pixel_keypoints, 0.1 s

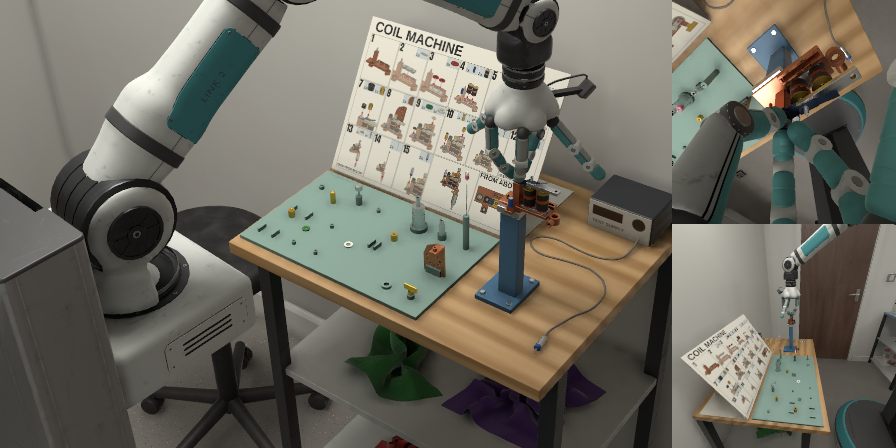R 274 -84 1637, 6 81 59, -66 48 -58, 5, tips 0 -11 147, 112 -37 130, 6 9 147, -6 8 146, -111 -36 131. Base. Camera 1162, -6 -80 -59

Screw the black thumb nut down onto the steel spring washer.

R684310500685410499677419501t500502499i501500500m497500499r501498499l498499498 B500500500
